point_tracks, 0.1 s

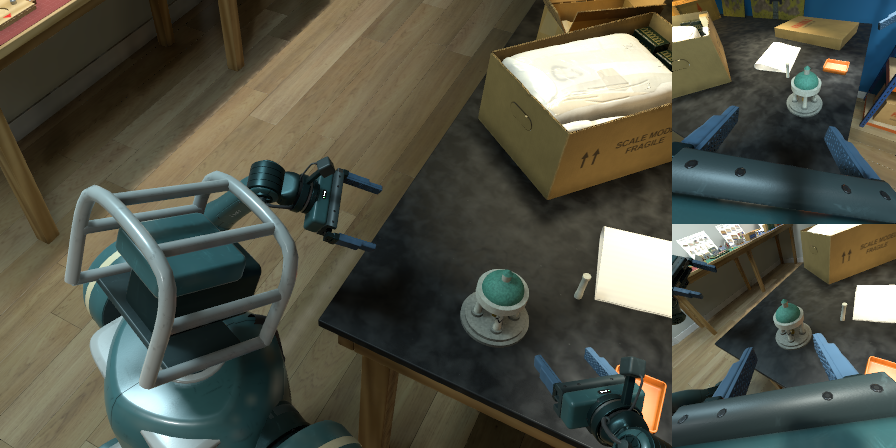R 355 211 1038, -17 -41 90, 98 -12 13, 73. L 65 -13 1237, 90 29 33, -13 89 -44, 110. Base. Camera 1141, 0 -67 -75
0: (606.5, 410.9, 0.930)
1: (536.8, 364.1, 1.032)
2: (593.0, 355.5, 1.044)
10: (311.0, 196.4, 1.198)
11: (366.7, 248.1, 1.208)
12: (373.9, 185.6, 1.266)
base: (0.000, 0.000, 0.000)

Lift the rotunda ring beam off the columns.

0: (587.1, 403.8, 0.952)
1: (535.7, 359.5, 1.061)
2: (567.6, 356.3, 1.066)
10: (338.6, 208.7, 1.199)
11: (392.6, 261.9, 1.208)
12: (397.9, 201.7, 1.274)
